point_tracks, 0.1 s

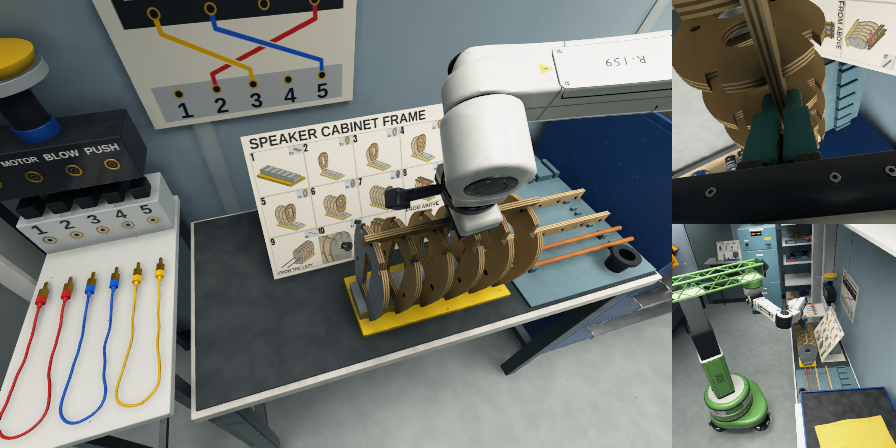R 191 -9 516, 23 26 94, -25 -91 31, 8. Base. Head -44 50. Camera 623, 0 -64 -77
0: (467.6, 190.4, 0.404)
1: (459.7, 225.5, 0.512)
2: (453.1, 209.2, 0.521)
base: (0.000, 0.000, 0.000)
head: (-0.768, 0.874)

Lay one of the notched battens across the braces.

0: (466.5, 187.5, 0.404)
1: (459.7, 224.2, 0.511)
2: (454.6, 212.8, 0.519)
